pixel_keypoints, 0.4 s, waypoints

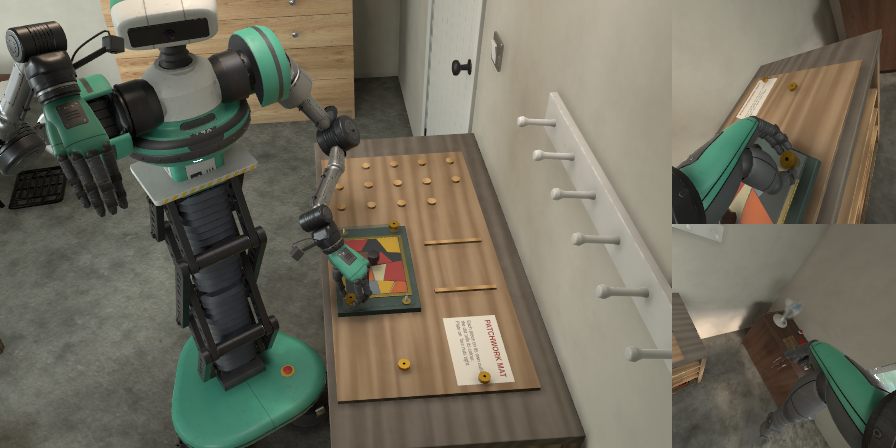R -352 -63 1041, 3 75 66, 54 54 -64, 96, tips 15 -12 123, 21 106 124, 4 106 125, -13 107 122, -28 104 102. L 37 180 1694, 5 76 65, -81 -35 48, 28, tips 15 -25 125, 24 -68 126, 7 -68 126, -10 -40 66, -21 -39 59. Base. Camera 1319, -4 -75 -66

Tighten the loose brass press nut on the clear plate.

R249338500 L511557498506610491522603509t500500500i500500500m500501499r500499499l501500500 B500500500
